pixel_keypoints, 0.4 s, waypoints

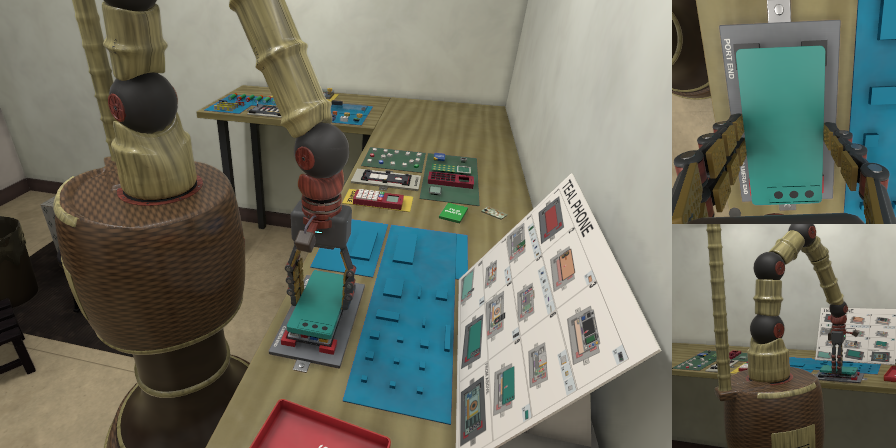R -26 129 817, -2 86 51, 97 14 -19, 77. Camera 577, 2 -86 -51

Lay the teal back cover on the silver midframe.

R484530507460607506509619507
